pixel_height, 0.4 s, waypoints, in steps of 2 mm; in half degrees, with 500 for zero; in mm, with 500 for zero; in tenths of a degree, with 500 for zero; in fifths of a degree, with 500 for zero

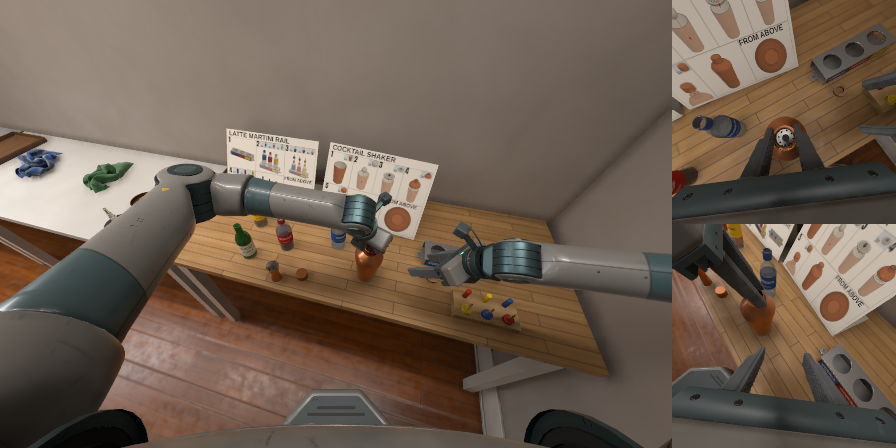R 248 589 356, -33 82 47, 82 0 57, 70. L 109 595 426, 25 91 34, 81 0 -59, 35. Base. Head 0 49. Camera 1568, 0 76 66, 100 0 0

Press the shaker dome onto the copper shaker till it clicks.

R422264490500500500500 L371244489500500500487 B500500500
